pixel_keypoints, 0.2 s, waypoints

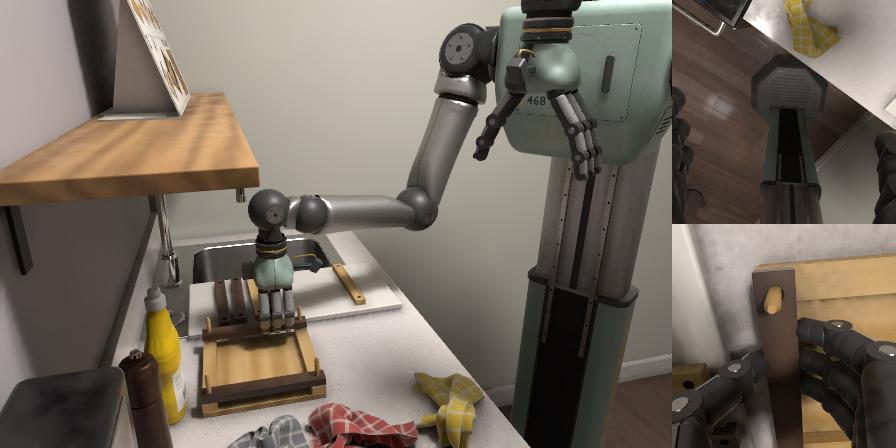R -121 194 970, 1 95 33, 23 31 -92, 18, tips 0 -20 145, 23 16 146, 0 16 147, -23 16 147. L 267 -92 664, 1 94 33, -70 -23 67, 126, tips 0 76 145, 23 -74 147, 0 -74 147, -23 -74 147. Base. Camera 1465, -1 -94 -33

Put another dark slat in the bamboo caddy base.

R436565502439642496440650510t500526488i500487495m500485494r500484494 L704262500645389500749410500 B500500500
